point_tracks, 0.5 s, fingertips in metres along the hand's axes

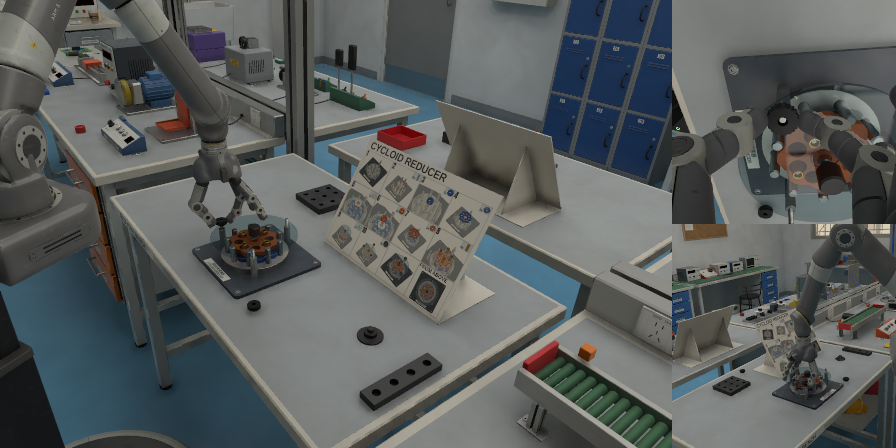R -288 -18 1304, -2 87 48, 87 -23 44, 25, tips 0 -26 175, 30 97 176, 0 22 178, -30 99 175. Base. Camera 722, 2 -87 -48
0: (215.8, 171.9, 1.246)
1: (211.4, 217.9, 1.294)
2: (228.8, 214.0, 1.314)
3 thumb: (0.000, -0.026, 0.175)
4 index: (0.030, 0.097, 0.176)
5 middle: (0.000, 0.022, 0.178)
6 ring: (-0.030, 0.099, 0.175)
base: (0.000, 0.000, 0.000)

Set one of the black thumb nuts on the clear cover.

0: (215.7, 172.1, 1.247)
1: (211.6, 219.7, 1.288)
2: (228.1, 212.7, 1.322)
3 thumb: (0.000, -0.029, 0.175)
4 index: (0.030, 0.098, 0.176)
5 middle: (0.000, 0.025, 0.178)
